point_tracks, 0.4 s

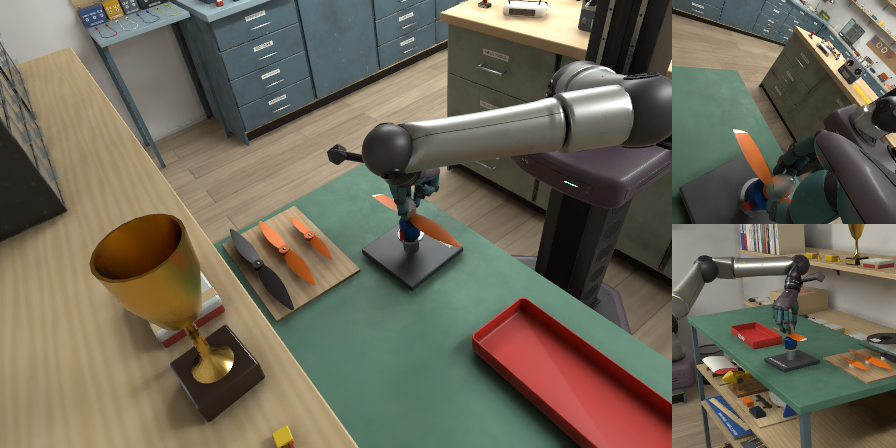R 140 -33 877, 16 73 67, 40 -66 63, 25, tips 15 25 124, 24 64 126, 6 66 126, -10 40 67, -22 39 60. Camera 711, -15 -73 -67
0: (404.2, 153.9, 0.796)
1: (404.2, 213.3, 0.862)
2: (411.1, 198.4, 0.891)
3: (0.015, 0.025, 0.124)
4: (0.024, 0.064, 0.126)
5: (0.006, 0.066, 0.126)
6: (-0.010, 0.040, 0.067)
7: (-0.022, 0.039, 0.060)

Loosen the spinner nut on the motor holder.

0: (404.5, 154.2, 0.796)
1: (406.1, 210.3, 0.868)
2: (409.3, 202.3, 0.884)
3: (0.017, 0.049, 0.117)
4: (0.023, 0.052, 0.122)
5: (0.006, 0.053, 0.121)
6: (-0.010, 0.040, 0.062)
7: (-0.020, 0.039, 0.055)
